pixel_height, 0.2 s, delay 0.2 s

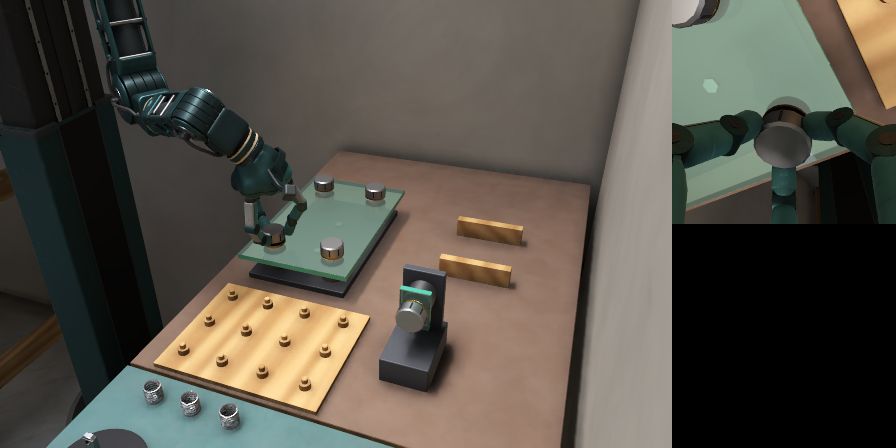R -126 535 899, 8 99 10, -99 9 -9, 33, tips 0 -25 152, 20 12 152, -22 13 152. Base. Camera 619, -2 51 86, 100 3 0

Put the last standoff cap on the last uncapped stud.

R272230081501564499485t500518492i481489490m521484488 B500500500
